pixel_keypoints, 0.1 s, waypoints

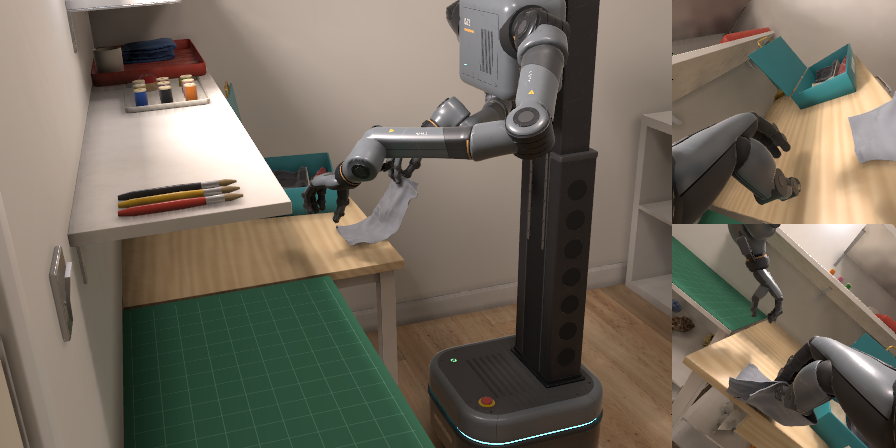R 171 -121 2000, -24 93 27, -91 -12 -39, 0, tips 16 41 122, 24 54 125, 6 53 124, -13 48 121. L -19 -31 1831, -12 83 54, 70 46 -55, 40, tips 17 -18 124, 26 -75 125, 6 -75 124, -15 -76 121. Base. Camera 1581, -6 -92 -38

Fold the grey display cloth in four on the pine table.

R574361498567427498561426498t503521491i499484493m500493496r500501500 L497415500501489499482470501t500501500i500500500m500500500r500500500 B500500499
